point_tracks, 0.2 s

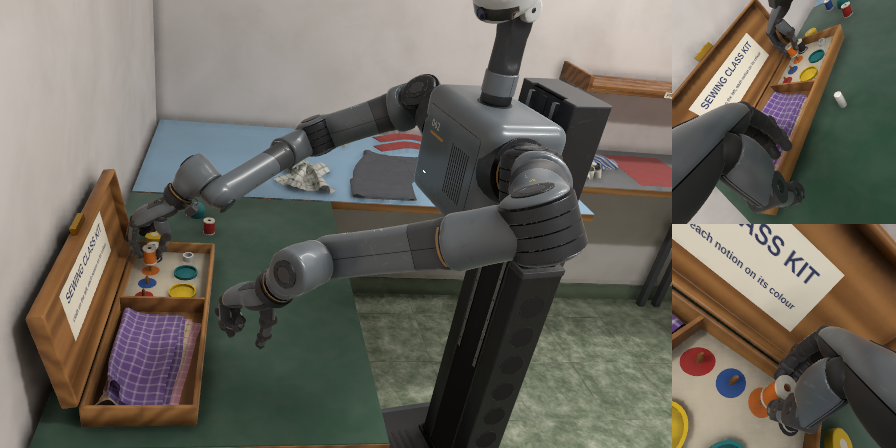R -424 61 1339, -13 87 48, -99 -5 -16, 21, tips 17 27 123, 25 65 125, 6 64 124, -14 43 56. L -156 192 1038, -12 87 48, 83 35 -43, 40, tips 17 -19 124, 26 -75 125, 6 -75 125, -13 -40 67. Camera 1625, 12 -87 -48
0: (146.9, 203.4, 1.280)
1: (157.8, 250.4, 1.342)
2: (139.1, 249.5, 1.335)
3: (0.017, 0.027, 0.123)
4: (0.025, 0.065, 0.125)
5: (0.006, 0.064, 0.124)
6: (-0.014, 0.043, 0.056)
10: (250.3, 275.8, 0.981)
11: (259.8, 339.7, 1.025)
12: (233.6, 325.0, 1.051)
13: (0.017, -0.019, 0.124)
14: (0.026, -0.075, 0.125)
15: (0.006, -0.075, 0.125)
16: (-0.013, -0.040, 0.067)

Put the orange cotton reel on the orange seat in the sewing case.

0: (146.9, 204.7, 1.282)
1: (154.5, 251.5, 1.342)
2: (142.4, 250.9, 1.338)
3: (0.018, 0.040, 0.120)
4: (0.024, 0.057, 0.122)
5: (0.006, 0.059, 0.122)
6: (-0.013, 0.043, 0.056)
10: (250.3, 275.8, 0.981)
11: (259.8, 339.6, 1.025)
12: (233.6, 325.0, 1.051)
13: (0.017, -0.018, 0.124)
16: (-0.013, -0.041, 0.067)
